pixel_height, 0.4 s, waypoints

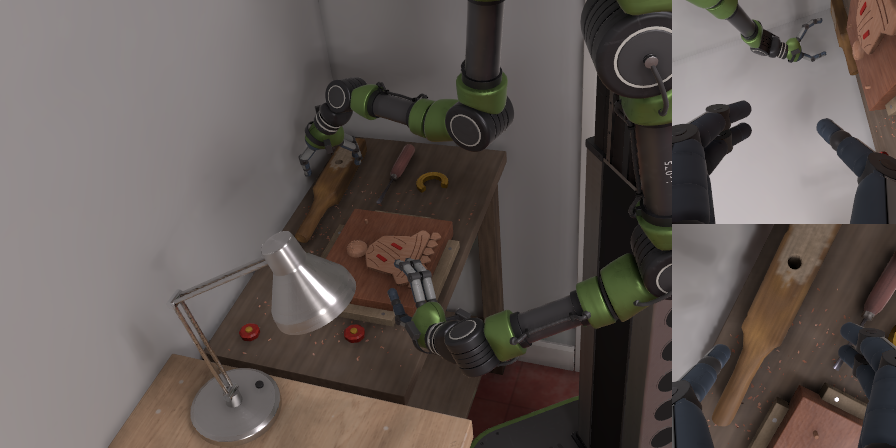R -195 1158 1660, 0 95 33, 98 -6 20, 104, tips 0 -61 145, 12 60 147, -12 60 147. L -54 1087 1154, -38 -18 91, -38 92 3, 61, tips 0 40 145, 12 -38 146, -12 -38 146. Base. Camera 1275, -10 63 77, 99 16 0

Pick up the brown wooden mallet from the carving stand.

R334151108470552509501t500500500i500500499m500500499 L398279188500500500501t500500500i500500500m500500500 B500499500
